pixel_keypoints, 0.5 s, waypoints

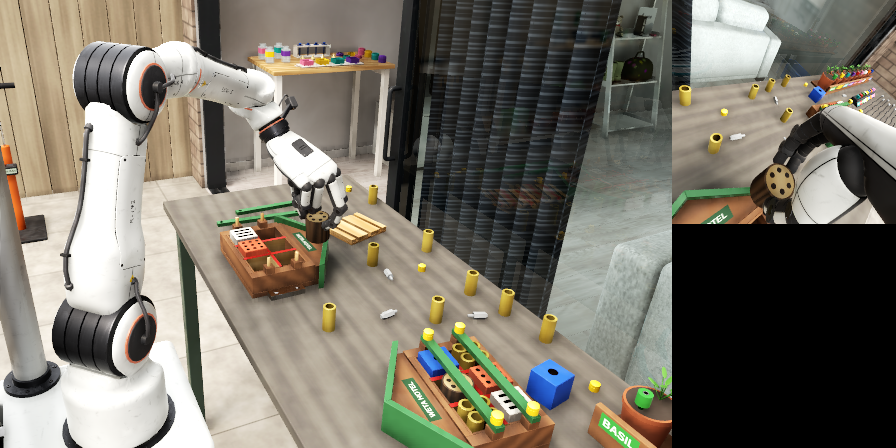R -42 -19 1296, 2 84 54, 84 28 -46, 45, tips 21 34 177, 34 100 178, 9 100 177, -15 61 80, -31 59 73. Base. Camera 720, 4 -90 -44

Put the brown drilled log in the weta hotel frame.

R438406544433471540450481546t502520496i499490498m500492498r500500500l501500500
